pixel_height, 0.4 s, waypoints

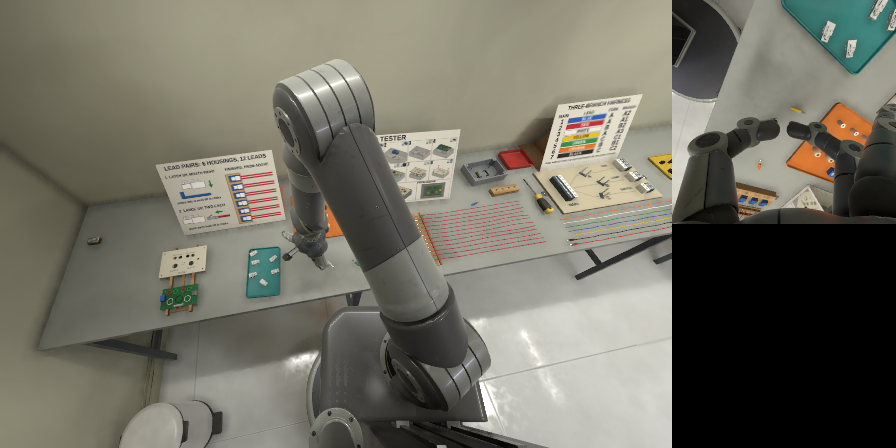R -84 867 406, -6 100 7, -62 -9 78, 8, tips 0 -18 158, 30 123 159, 0 14 160, -30 123 159. Base. Camera 988, 0 85 53, 100 0 0

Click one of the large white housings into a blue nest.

R272262076503528501499t500501500i500501499m500501500r500503497 B500500500
